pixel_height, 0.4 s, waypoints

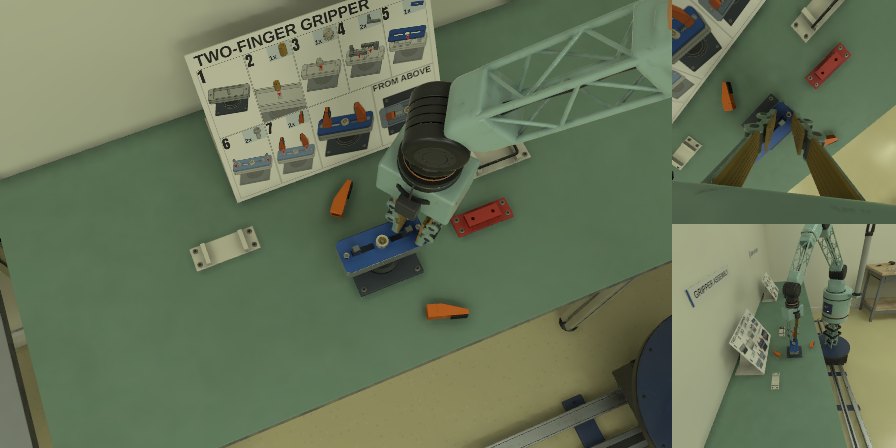R 118 1141 455, -1 100 1, 85 1 -53, 32. Base. Camera 1244, -1 93 37, 100 1 0

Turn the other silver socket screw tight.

R412215104500500501500
